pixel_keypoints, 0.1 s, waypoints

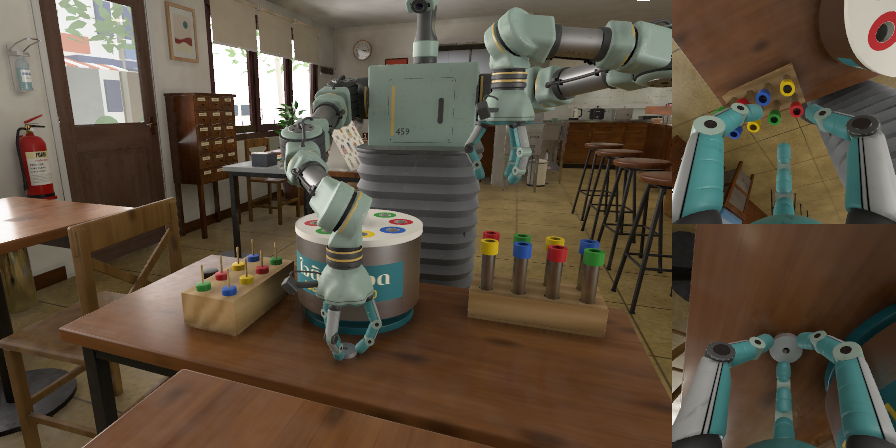R 15 209 756, 1 97 26, 43 -23 87, 33, tips 0 -22 146, 22 12 147, -22 12 146. L 310 -96 827, 1 97 25, -97 -6 25, 56, tips 0 36 146, 31 -18 147, -31 -18 146. Base. Camera 1129, -1 -97 -25

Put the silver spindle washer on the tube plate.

R508565493504669507511658480t500510495i485492493m514492494 L668324500641422501686423499t500500500i500500500m500500500 B501500500
